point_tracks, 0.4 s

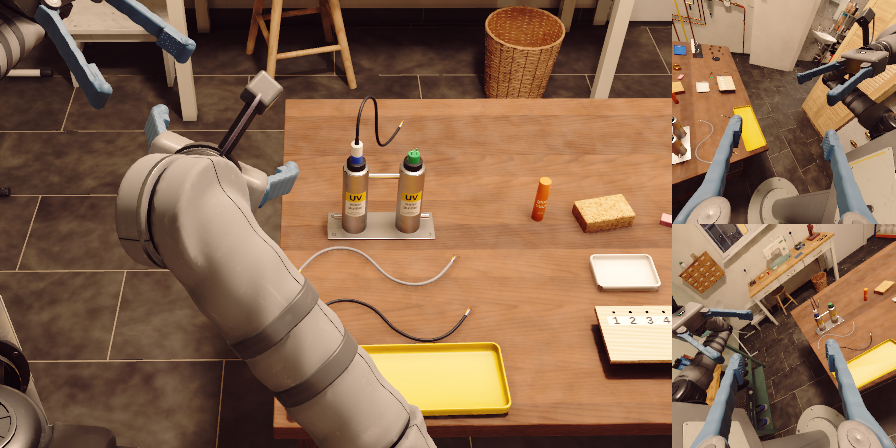R -113 -72 877, -2 -26 97, 91 40 12, 124. L -212 -169 972, 69 72 -1, -51 47 -72, 124. Camera 1059, 1 -71 -70
0: (206.1, 175.0, 0.761)
1: (153.2, 120.2, 0.868)
2: (287.7, 179.2, 0.886)
10: (66.9, -9.2, 0.974)
11: (96.1, 93.3, 0.920)
12: (183.5, 47.5, 1.024)

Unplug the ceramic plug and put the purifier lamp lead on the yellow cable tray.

0: (206.2, 175.0, 0.761)
1: (153.3, 120.3, 0.868)
2: (287.8, 179.3, 0.886)
10: (94.5, -0.5, 1.010)
11: (137.7, 95.6, 0.974)
12: (198.8, 55.8, 1.060)
